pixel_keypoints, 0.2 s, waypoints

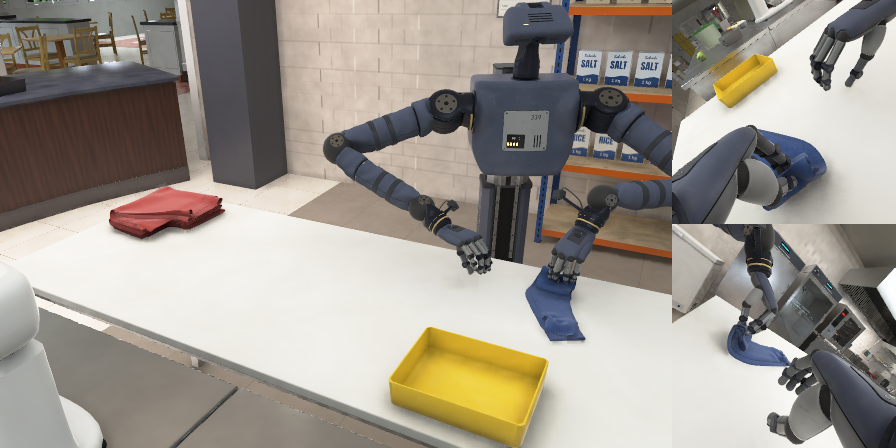R 373 116 1497, 34 94 4, 57 -18 -80, 38, tips 15 20 124, 21 73 126, 4 73 125, -13 74 122, -28 76 109. L 563 130 1459, -8 85 52, 71 -32 63, 3, tips 16 -36 124, 22 -55 127, 7 -54 127, -13 -48 122, -28 -49 109. Base. Camera 783, -4 -91 -41

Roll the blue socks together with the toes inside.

R625500500633566498647562502t500500500i500500500m500500500l500500500 L731518488718572492715576496t505457475i497528486m498517491r501501499 B500500500
